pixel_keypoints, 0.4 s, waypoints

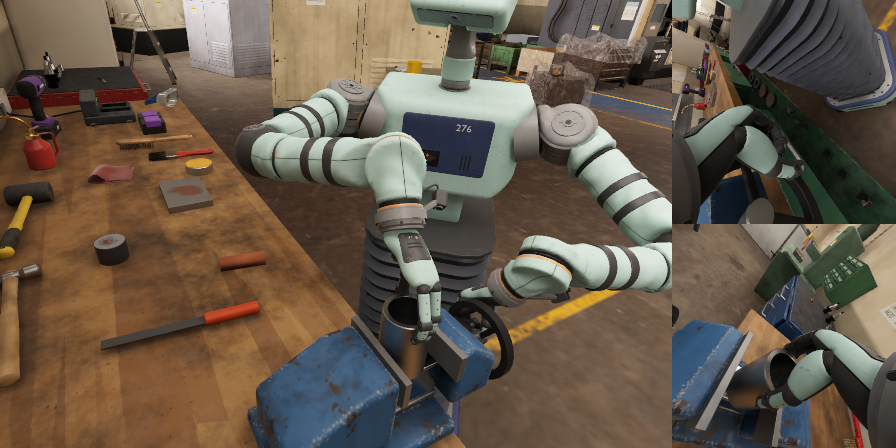R 99 122 529, -8 89 45, 24 46 -86, 58, tips 13 1 105, 19 71 106, 4 73 106. L 233 199 723, -23 95 22, 48 30 -82, 0, tips 13 -15 105, 16 -26 73, 4 -25 64. Camera 1430, 4 -86 -50

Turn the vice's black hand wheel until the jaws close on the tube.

R590515498565613487583659511t502543492i498472494m501482496 L651605517636700513626688519t499499500i500497490m500494492
